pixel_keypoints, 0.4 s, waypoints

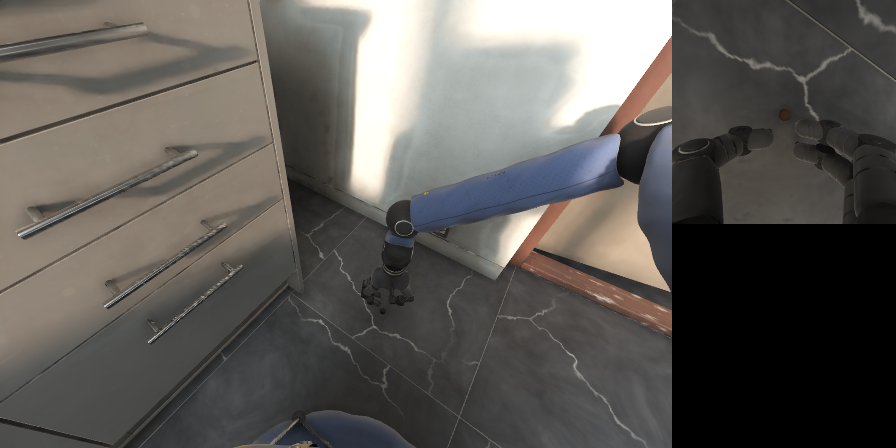R 159 249 902, 0 70 71, -98 -13 12, 23, tips 0 -23 158, 15 22 160, -15 22 160. Base. Head 10 45. Camera 867, 0 -70 -71

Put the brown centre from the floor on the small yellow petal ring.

R551602531554633528538629529t500500500i500500500m500500500 B500500500 E500500
